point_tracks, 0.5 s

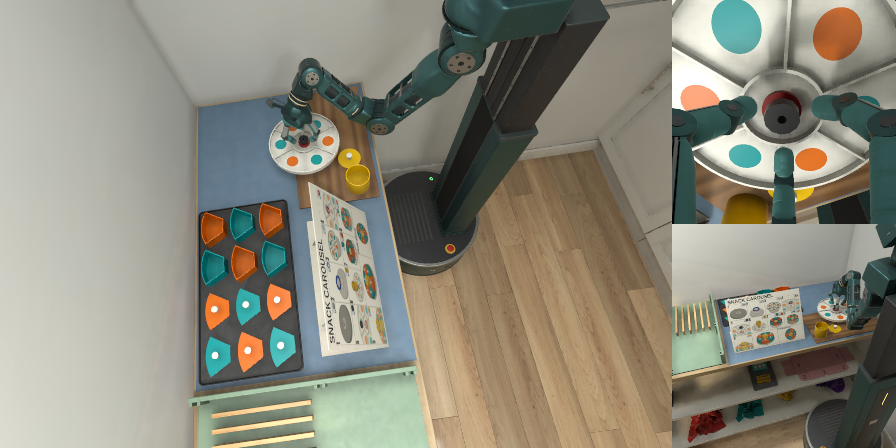R -114 -299 1243, 6 37 93, 80 -57 17, 52, tips 0 -33 152, 29 17 152, -30 17 153. Base. Camera 1117, -6 -37 -93
0: (295.4, 110.8, 1.131)
1: (292.3, 139.6, 1.236)
2: (309.8, 128.4, 1.249)
3: (0.000, -0.033, 0.152)
4: (0.029, 0.017, 0.152)
5: (-0.030, 0.017, 0.153)
base: (0.000, 0.000, 0.000)

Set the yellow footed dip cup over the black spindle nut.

0: (295.0, 109.9, 1.127)
1: (292.0, 139.0, 1.232)
2: (309.6, 127.6, 1.245)
3: (0.000, -0.034, 0.152)
4: (0.031, 0.018, 0.152)
5: (-0.029, 0.017, 0.153)
